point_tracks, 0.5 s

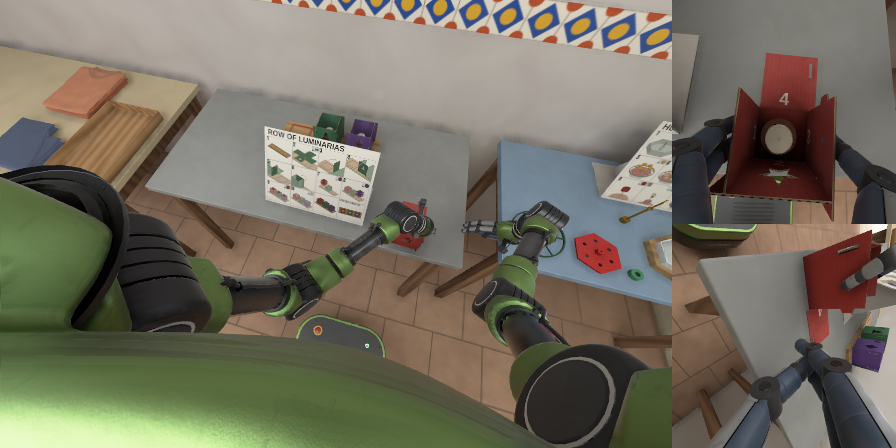R 494 30 914, -62 1 78, -62 -62 -48, 0, tips 0 26 138, 12 21 155, -12 23 156. L 276 7 909, 13 3 99, 95 28 -14, 86, tips 0 51 145, 12 -52 147, -12 -52 147. Base. Camera 908, 0 -44 -90
0: (509.2, 231.6, 0.820)
1: (471.7, 232.8, 0.918)
2: (469.7, 229.5, 0.909)
3: (0.000, 0.026, 0.138)
4: (0.012, 0.021, 0.155)
5: (-0.012, 0.023, 0.156)
10: (417.8, 224.3, 0.790)
11: (426.1, 229.2, 0.901)
12: (396.9, 220.9, 0.916)
13: (0.000, 0.051, 0.145)
14: (0.012, -0.052, 0.147)
15: (-0.012, -0.052, 0.147)
base: (0.000, 0.000, 0.000)

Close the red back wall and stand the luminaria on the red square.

0: (509.1, 231.6, 0.820)
1: (471.7, 232.8, 0.918)
2: (469.7, 229.5, 0.909)
3: (0.000, 0.034, 0.132)
4: (0.012, 0.016, 0.154)
5: (-0.012, 0.018, 0.155)
10: (418.2, 220.2, 0.768)
11: (425.6, 226.4, 0.879)
12: (400.4, 217.4, 0.894)
13: (0.000, 0.038, 0.145)
14: (0.012, -0.042, 0.147)
15: (-0.012, -0.040, 0.147)
